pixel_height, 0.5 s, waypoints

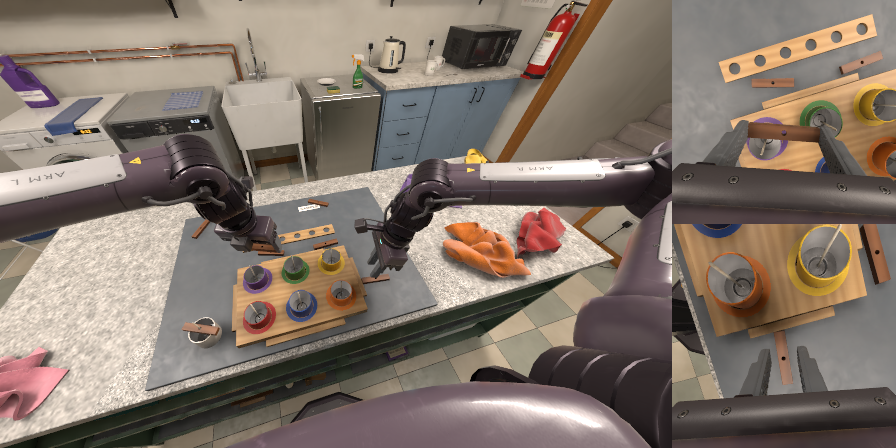R 101 522 325, -25 97 -2, -9 0 100, 29. L -187 454 344, 3 97 26, 99 0 -11, 79. Base. Camera 599, 0 73 68, 100 0 0

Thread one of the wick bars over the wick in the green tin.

R378271056500492501500 L287248143500460500491 B500500500
